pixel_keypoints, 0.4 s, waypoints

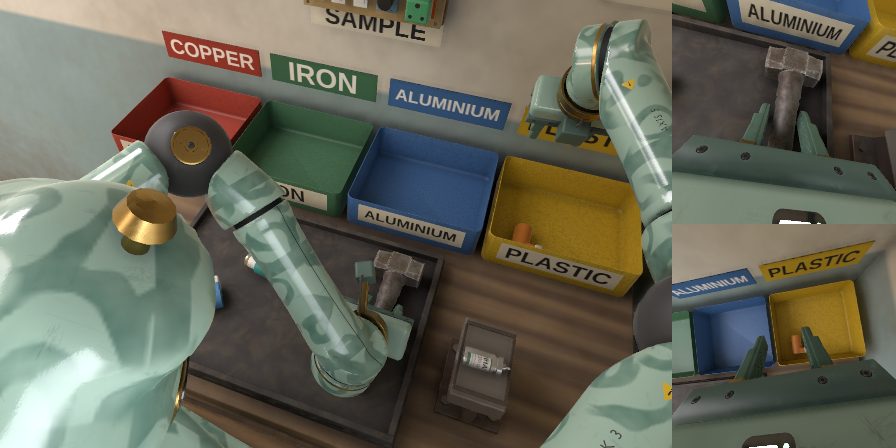R 318 -131 720, 15 18 97, 96 22 -19, 49. L 72 131 779, 28 -11 96, 93 28 -24, 39. Base. Camera 711, 0 -65 -76

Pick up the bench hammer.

R745311500 L528658506563633505527614505 B500500500
